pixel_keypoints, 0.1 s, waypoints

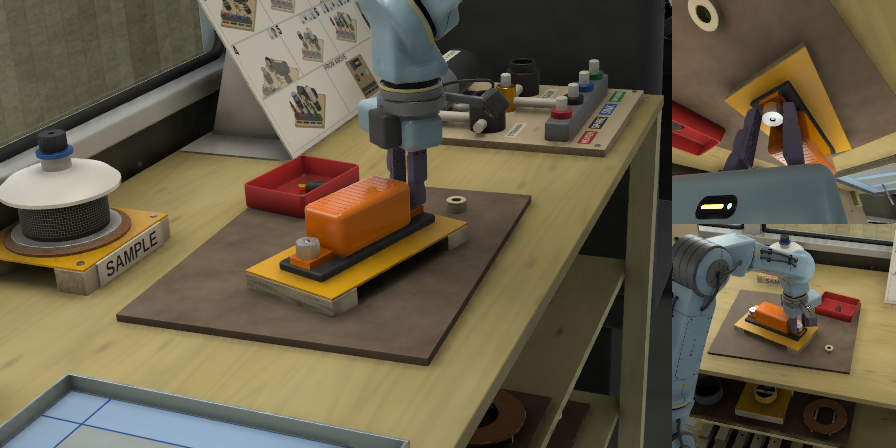R 82 -34 1141, 6 92 38, 48 31 -82, 27. Camera 1331, -6 -92 -38

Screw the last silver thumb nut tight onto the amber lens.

R577282503563442496597452510
